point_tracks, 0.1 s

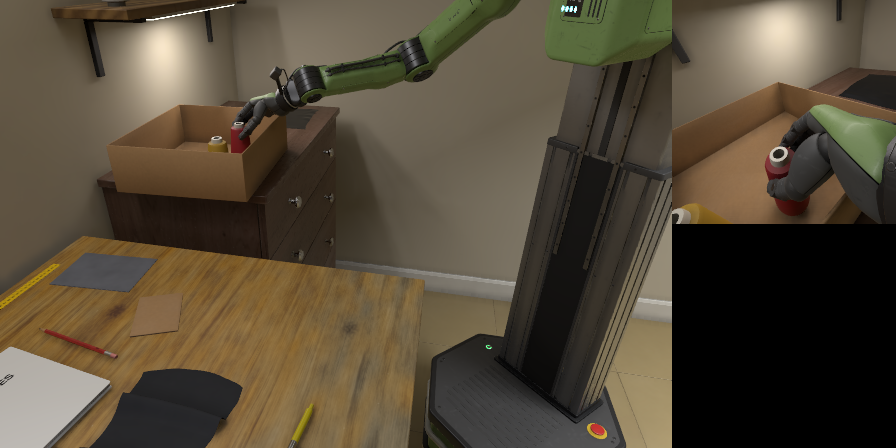R -245 -235 1205, -64 77 6, -46 -44 77, 39, tips 16 19 125, 21 72 126, 4 74 125, -12 69 122. Camera 1322, 0 -88 -48
0: (268.8, 93.8, 1.198)
1: (242.4, 134.0, 1.182)
2: (235.5, 127.3, 1.227)
3: (0.016, 0.019, 0.125)
4: (0.021, 0.072, 0.126)
5: (0.004, 0.074, 0.125)
6: (-0.012, 0.069, 0.122)

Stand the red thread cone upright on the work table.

0: (268.9, 93.8, 1.198)
1: (241.5, 133.0, 1.189)
2: (236.5, 128.2, 1.221)
3: (0.016, 0.042, 0.119)
4: (0.020, 0.060, 0.123)
5: (0.004, 0.068, 0.124)
6: (-0.012, 0.066, 0.121)
